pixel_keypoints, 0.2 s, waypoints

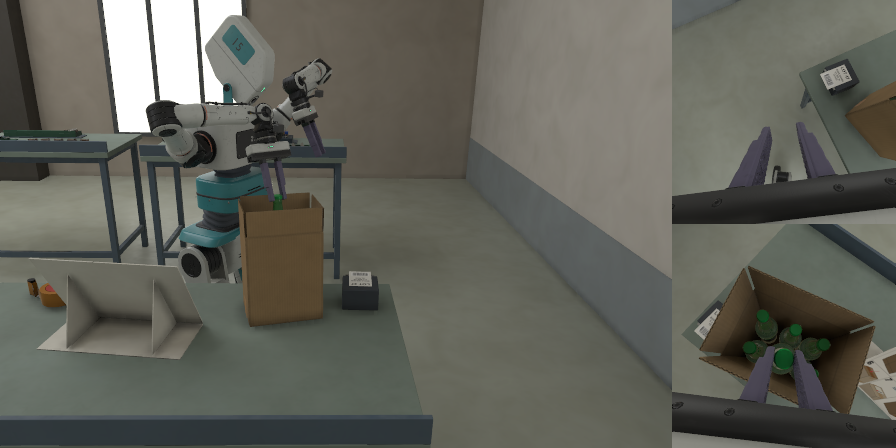R -181 -84 1618, 20 98 0, -86 17 -49, 29. L -59 -263 1919, 36 91 21, -26 32 -91, 38. Base. Camera 1592, 1 -94 -34

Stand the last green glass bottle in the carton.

R434421510447476508435479512 L471345500 B500500500
